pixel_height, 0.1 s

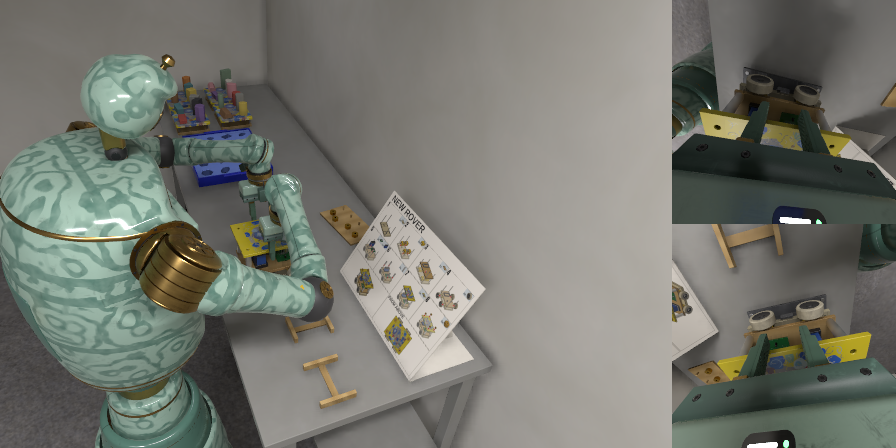R -92 844 1003, -3 100 8, -92 0 -40, 42. L -159 842 1148, 6 99 -10, 91 -1 41, 42. Base. Camera 1008, 4 59 80, 100 -6 0

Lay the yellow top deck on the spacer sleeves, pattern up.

R280250165502501501499 L263220165496502499499 B500500500
